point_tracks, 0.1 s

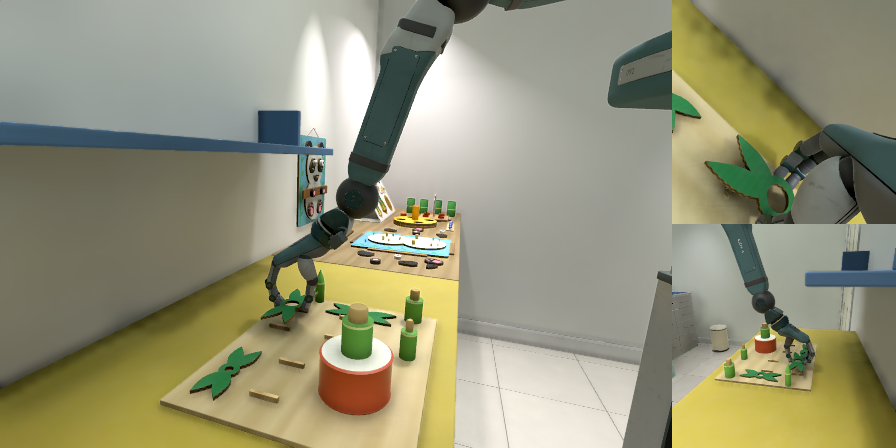R -85 149 689, -5 99 16, -96 -9 27, 38, tips 15 19 124, 22 72 125, 4 73 125. Camera 324, 4 -98 -19
0: (292.2, 239.4, 0.669)
1: (304.7, 303.2, 0.681)
2: (276.5, 298.7, 0.697)
3: (0.015, 0.019, 0.124)
4: (0.022, 0.072, 0.125)
5: (0.004, 0.073, 0.125)

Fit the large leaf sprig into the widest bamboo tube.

0: (296.9, 219.2, 0.643)
1: (306.2, 285.3, 0.658)
2: (284.0, 282.3, 0.668)
3: (0.016, 0.037, 0.120)
4: (0.021, 0.061, 0.123)
5: (0.004, 0.066, 0.123)
